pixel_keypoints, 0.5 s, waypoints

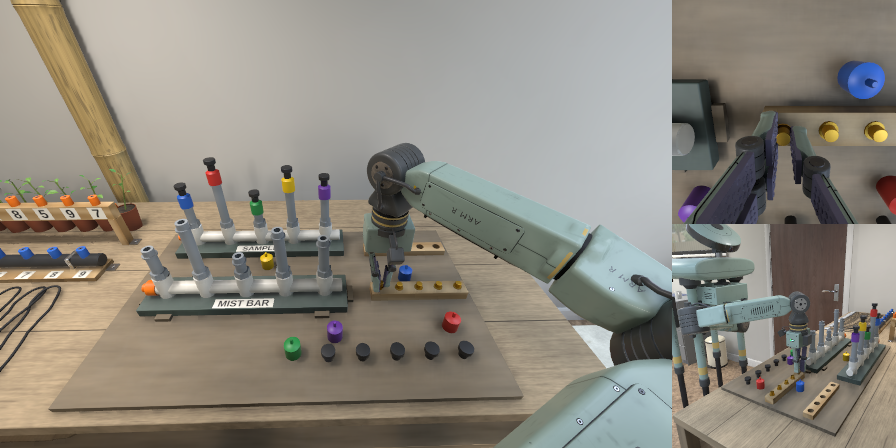R 94 114 578, 0 82 58, 100 -1 2, 10. Base. Head 0 35. Camera 489, 0 -81 -58

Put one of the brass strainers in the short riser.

R541414341529507361541507361 B500500500 E501499
